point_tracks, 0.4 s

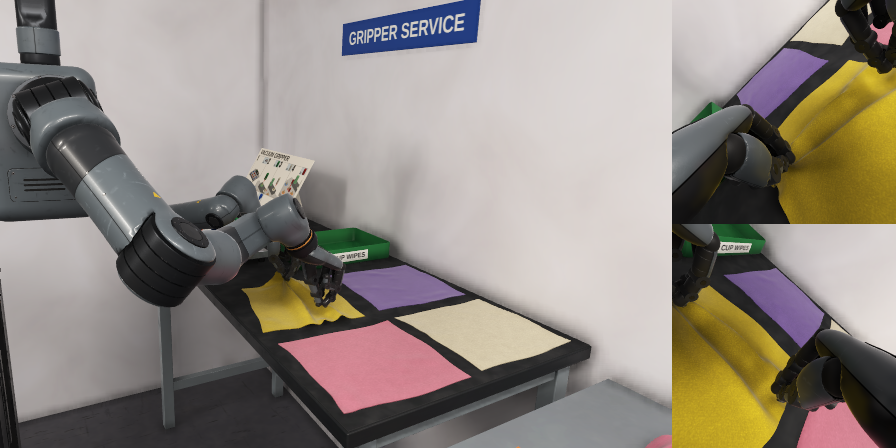R -35 157 1066, -5 97 25, 79 -12 60, 0, tips 12 45 123, 23 47 124, 6 55 126, -13 42 58. L -128 121 1215, -4 97 24, -94 5 -34, 0, tips 16 -53 118, 24 -56 124, 6 -62 123, -14 -43 56. Base. Camera 452, 4 -97 -24
0: (320.5, 242.9, 1.035)
1: (314.3, 298.4, 1.060)
2: (322.0, 296.4, 1.072)
3: (0.012, 0.045, 0.123)
4: (0.023, 0.047, 0.124)
5: (0.006, 0.055, 0.126)
6: (-0.013, 0.042, 0.058)
10: (282.4, 224.8, 1.187)
11: (277.7, 273.7, 1.212)
12: (285.9, 273.0, 1.218)
13: (0.016, -0.053, 0.118)
14: (0.024, -0.056, 0.124)
15: (0.006, -0.062, 0.123)
16: (-0.014, -0.043, 0.056)
base: (0.000, 0.000, 0.000)

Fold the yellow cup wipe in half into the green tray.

0: (320.8, 240.4, 1.034)
1: (314.5, 296.0, 1.058)
2: (322.3, 294.1, 1.070)
3: (0.016, 0.046, 0.122)
4: (0.024, 0.050, 0.124)
5: (0.006, 0.052, 0.124)
6: (-0.013, 0.040, 0.061)
10: (282.7, 222.7, 1.185)
11: (278.0, 271.7, 1.210)
12: (286.1, 271.1, 1.216)
13: (0.021, -0.072, 0.107)
14: (0.023, -0.039, 0.117)
15: (0.006, -0.052, 0.118)
16: (-0.013, -0.042, 0.057)
